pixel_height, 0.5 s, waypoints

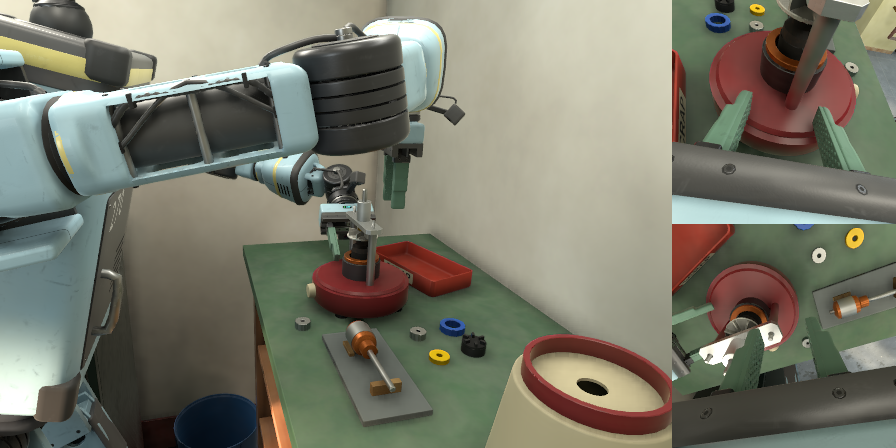R 98 185 741, 0 100 0, 15 0 -99, 41. L 46 333 873, 15 45 -88, -99 0 -17, 60. Base. Camera 399, 1 30 95, 100 -3 0

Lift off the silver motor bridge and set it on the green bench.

R364185216500484501500 L353256057502500499500 B500500500
